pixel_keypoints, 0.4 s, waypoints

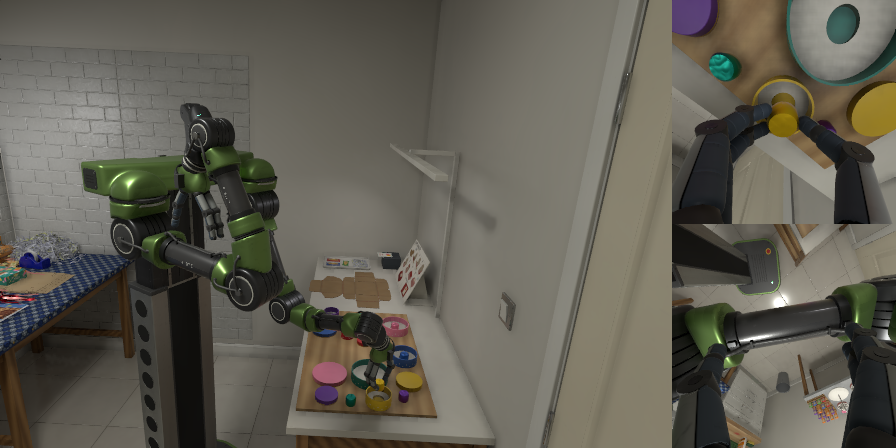R -342 7 975, -5 96 27, 85 18 -49, 126, tips 0 -75 146, 12 74 147, -12 74 147. L 144 522 1333, -5 96 26, 78 -13 62, 28, tips 0 23 145, 12 -22 147, -12 -22 147. Base. Camera 1742, 4 -96 -27

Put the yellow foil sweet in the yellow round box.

R357430501 L545689500545734496539739503t500496499i500503499m500502499 B500500500
